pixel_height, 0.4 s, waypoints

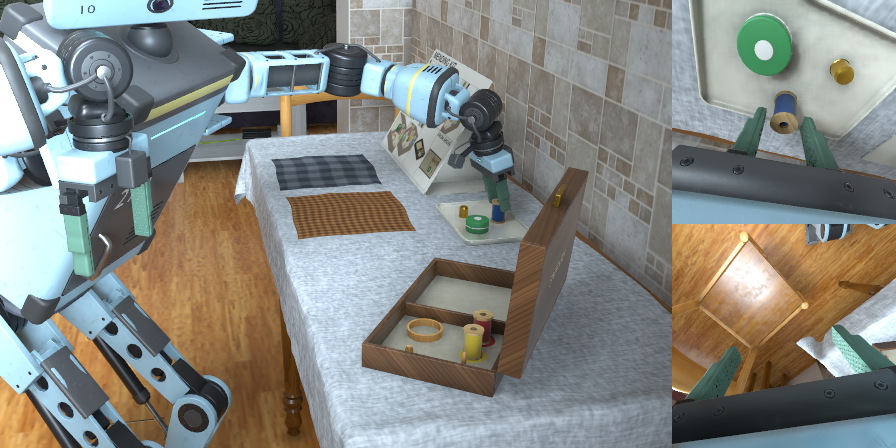R -260 377 878, 0 100 0, 34 0 94, 110. L 341 606 1629, 26 96 8, -29 -1 96, 42. Base. Camera 658, 0 37 93, 100 1 0

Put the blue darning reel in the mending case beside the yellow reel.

L498196060500500500481 B500500500
